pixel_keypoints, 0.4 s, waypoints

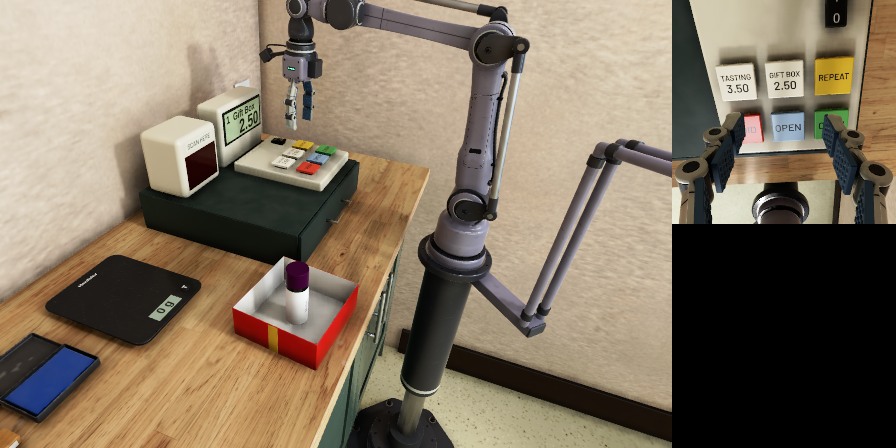R -86 -249 992, -6 83 56, 43 -48 76, 65. Camera 578, 6 -83 -56

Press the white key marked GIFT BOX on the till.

R481239462466333447490311480
